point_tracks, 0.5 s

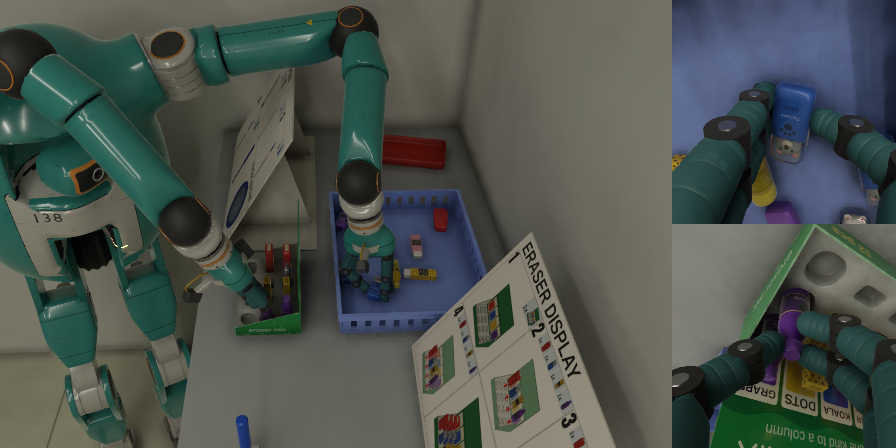R -125 133 1065, 39 58 71, -58 -45 68, 6, tips 0 -8 143, 12 16 146, -12 15 146. L 77 115 1156, 17 77 61, -96 -2 29, 21, tips 0 24 143, 12 -12 156, -12 -15 157. Base. Camera 862, 2 -76 -65
0: (224.8, 263.3, 0.980)
1: (264.9, 305.7, 1.056)
2: (257.2, 297.3, 1.074)
3: (0.000, -0.008, 0.143)
4: (0.012, 0.016, 0.146)
5: (-0.012, 0.015, 0.146)
10: (367.6, 235.8, 1.082)
11: (366.0, 284.9, 1.162)
12: (387.7, 285.9, 1.150)
13: (0.000, 0.024, 0.143)
14: (0.012, -0.012, 0.156)
15: (-0.012, -0.015, 0.157)
base: (0.000, 0.000, 0.000)

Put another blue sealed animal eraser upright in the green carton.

0: (226.3, 261.8, 0.984)
1: (265.5, 304.8, 1.060)
2: (258.4, 297.0, 1.077)
10: (367.6, 231.6, 1.075)
11: (369.5, 281.3, 1.153)
12: (383.7, 282.0, 1.145)
13: (0.000, 0.022, 0.143)
14: (0.012, -0.007, 0.155)
15: (-0.012, -0.017, 0.157)
